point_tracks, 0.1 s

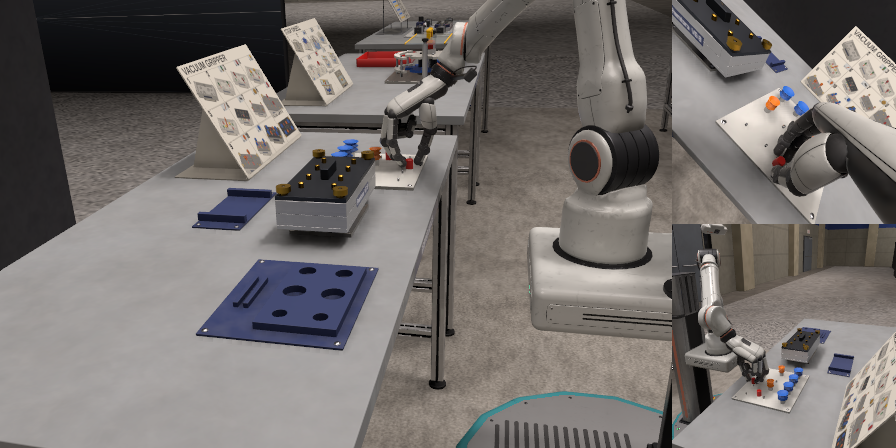R 175 -156 1584, 4 93 36, -100 5 0, 16, tips 22 48 176, 33 86 178, 9 84 177, -14 57 94, -31 56 84. Base. Camera 468, -4 -93 -37
0: (408.9, 106.6, 1.541)
1: (416.6, 156.7, 1.584)
2: (401.4, 157.3, 1.584)
3: (0.022, 0.048, 0.176)
4: (0.033, 0.086, 0.178)
5: (0.009, 0.084, 0.177)
6: (-0.014, 0.057, 0.094)
7: (-0.031, 0.056, 0.084)
base: (0.000, 0.000, 0.000)

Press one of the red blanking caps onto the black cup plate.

0: (408.9, 106.6, 1.541)
1: (415.4, 156.7, 1.584)
2: (402.7, 157.3, 1.584)
3: (0.022, 0.050, 0.176)
4: (0.033, 0.082, 0.178)
5: (0.009, 0.080, 0.177)
7: (-0.030, 0.056, 0.084)
